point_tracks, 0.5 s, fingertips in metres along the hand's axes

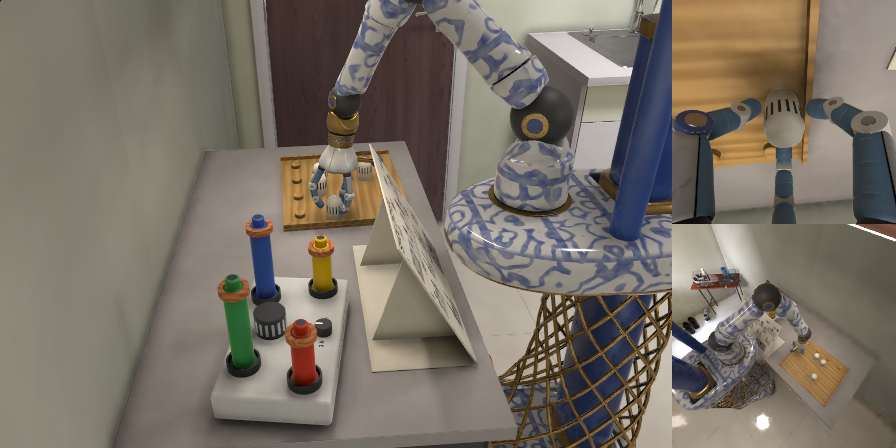R -3 -50 1456, -9 89 44, -47 36 -81, 50, tips 0 -33 147, 28 17 146, -28 16 146. Base. Camera 1552, -3 -86 -51
0: (338.4, 155.3, 1.402)
1: (340.5, 197.6, 1.484)
2: (326.9, 207.2, 1.427)
3 thumb: (0.000, -0.033, 0.147)
4 index: (0.028, 0.017, 0.146)
5 middle: (-0.028, 0.016, 0.146)
base: (0.000, 0.000, 0.000)

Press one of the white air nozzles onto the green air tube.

0: (338.4, 157.0, 1.404)
1: (339.8, 199.7, 1.483)
2: (327.8, 208.2, 1.433)
3 thumb: (0.000, -0.028, 0.147)
4 index: (0.025, 0.014, 0.146)
5 middle: (-0.025, 0.014, 0.146)
